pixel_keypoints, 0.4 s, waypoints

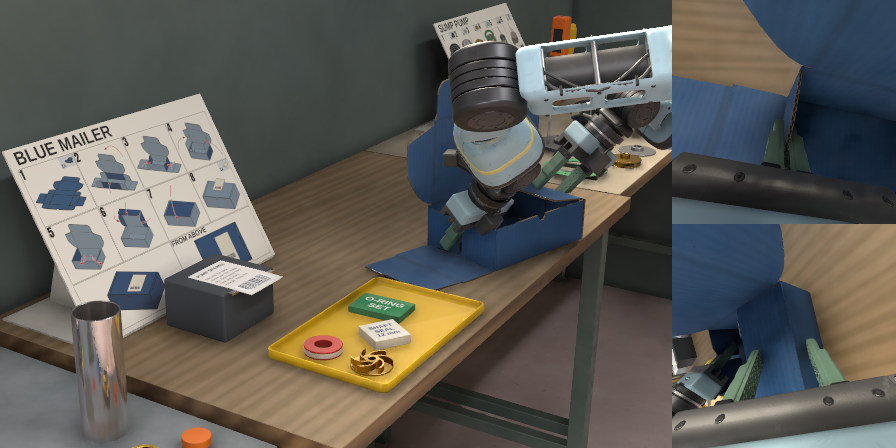R 383 -64 1851, -66 71 25, 63 34 69, 56. L 195 29 1758, -39 60 70, 76 -22 61, 3. Base. Camera 1436, 0 -94 -34

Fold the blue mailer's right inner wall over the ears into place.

R744392486695465509715465503 L647460500617522500610525501
